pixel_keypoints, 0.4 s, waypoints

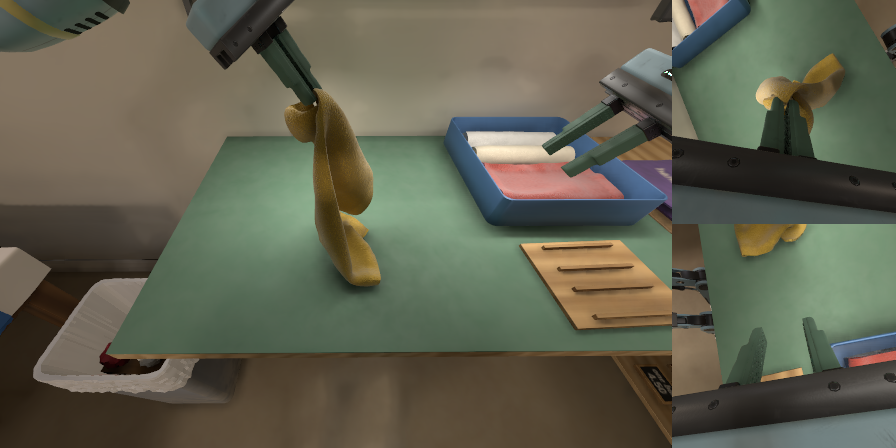R 314 -94 344, -58 52 63, 0 -77 63, 40. L -34 -165 310, 56 55 62, -57 80 -18, 3. Base. Head 0 48. Camera 414, 0 -67 -74

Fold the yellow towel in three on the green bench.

R852281500 L365216624438360592450337592 B500500500
